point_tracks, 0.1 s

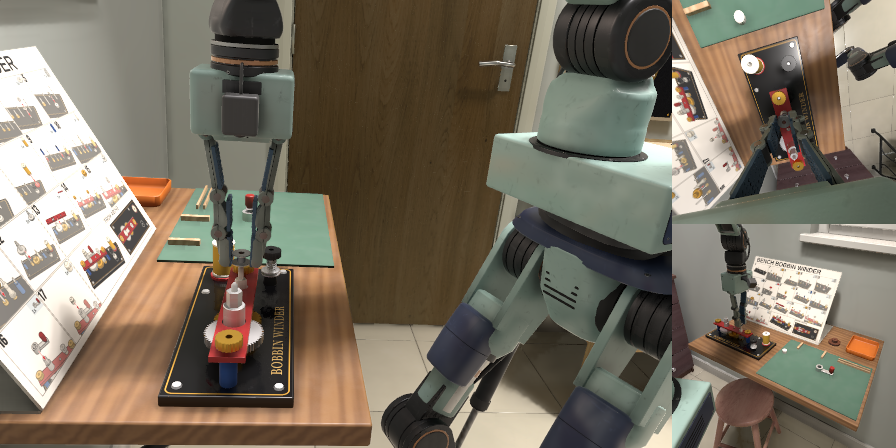R -101 22 596, -8 93 35, 99 4 10, 19. Base. Camera 1137, 7 -93 -35
0: (242.6, 132.6, 0.553)
1: (222.3, 243.2, 0.594)
2: (258.9, 244.6, 0.598)
base: (0.000, 0.000, 0.000)

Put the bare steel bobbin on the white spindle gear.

0: (242.5, 137.6, 0.555)
1: (224.5, 247.6, 0.596)
2: (256.6, 248.8, 0.599)
